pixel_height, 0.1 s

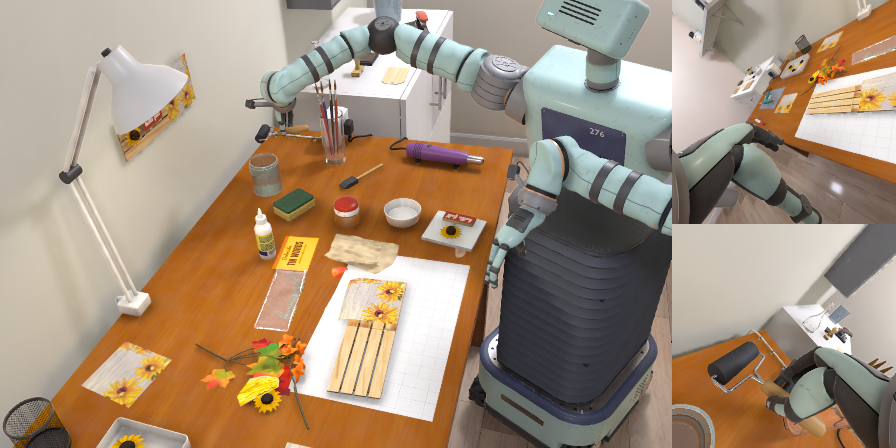R -211 818 1513, -9 100 3, 13 -2 99, 12, tips 14 27 104, 18 52 105, 3 52 105. L 239 760 840, 0 100 0, 72 0 69, 81, tips 13 10 103, 18 -89 104, 3 -89 105. Base. Camera 959, -5 61 79, 100 9 0

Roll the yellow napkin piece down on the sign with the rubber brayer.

R284130155500483493488t502519492i499487495m500493497 L506265199500500500500 B500500500
